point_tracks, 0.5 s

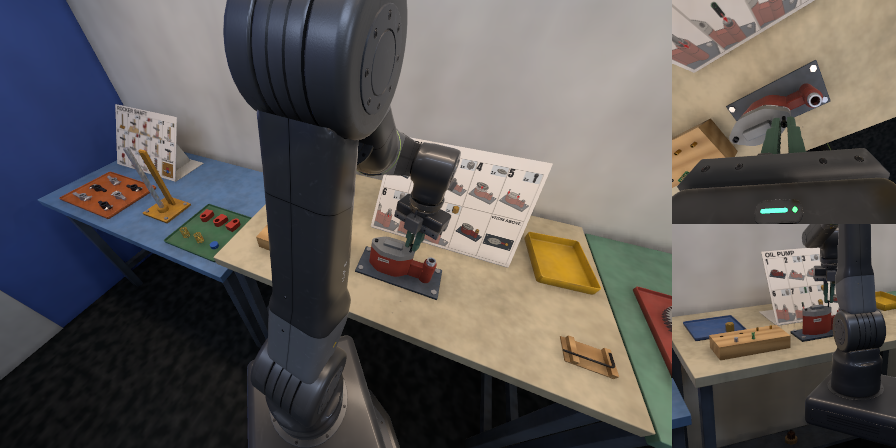R 194 50 650, 0 72 69, 71 49 -51, 9. Camera 1477, 0 -72 -69
0: (423.1, 206.6, 0.567)
1: (406.9, 240.0, 0.658)
2: (416.9, 246.1, 0.643)

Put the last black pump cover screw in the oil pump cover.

0: (421.9, 210.6, 0.575)
1: (406.6, 243.3, 0.665)
2: (415.5, 248.8, 0.651)
